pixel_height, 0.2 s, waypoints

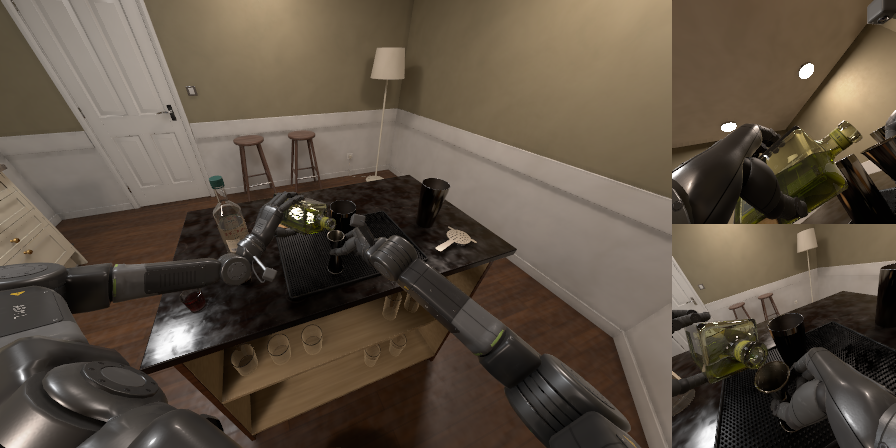R 2 442 472, -72 64 25, 33 0 94, 6, tips 16 31 124, 16 59 125, 6 45 63, -10 42 56, -22 42 51. L -110 368 533, 57 31 76, -12 95 -29, 83, tips 16 2 124, 20 -98 126, 4 -93 126, -13 -93 122, -28 -95 107. Camera 538, 0 60 80, 100 0 0

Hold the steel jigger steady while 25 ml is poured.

R335247095500500500494t501513496i502487495m500500500r500500500l500500501 L296213172501500500485t500452494i501513502m501508500r500505500l500501501
